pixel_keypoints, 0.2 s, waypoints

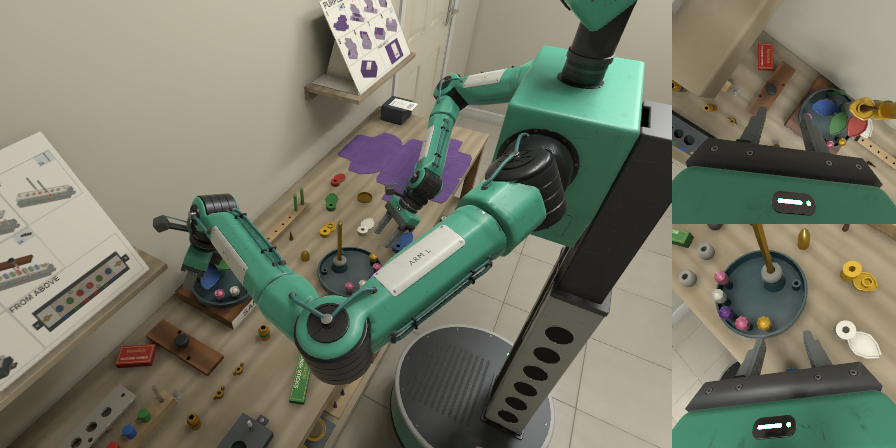R 144 40 1286, -55 74 38, -37 -63 69, 56. L -321 113 943, -42 65 64, 8 -67 74, 51. Base. Camera 975, 0 -74 -67

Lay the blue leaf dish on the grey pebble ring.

R580470513563526516551503515 L369524500362556500352591500 B500500500
